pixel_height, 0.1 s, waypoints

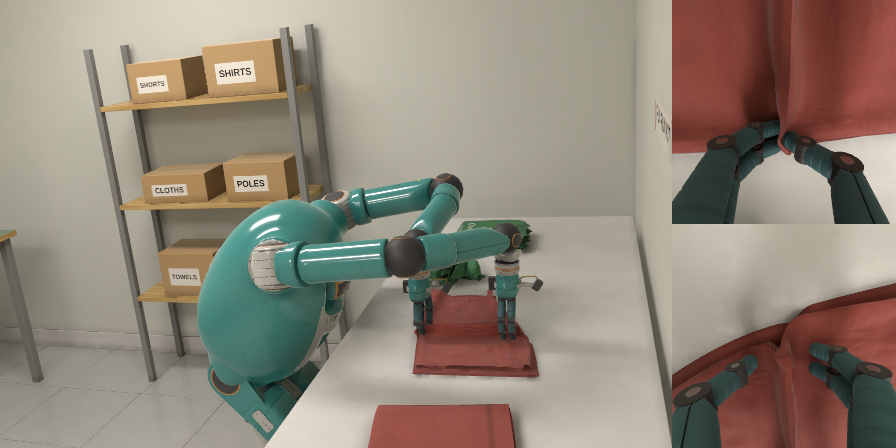R 349 779 1654, 0 100 0, -34 0 -94, 55, tips 0 -37 145, 12 36 146, -12 35 146. L 139 790 1718, 0 100 0, -33 0 -94, 0, tips 0 7 142, 12 -10 145, -12 -10 145. Base. Camera 809, -3 27 96, 99 11 0

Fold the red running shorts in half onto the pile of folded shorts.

R509325032500501500501t500501500i500502500m500501500 L422329017500499499500t500483491i500518492m500517493 B499500500
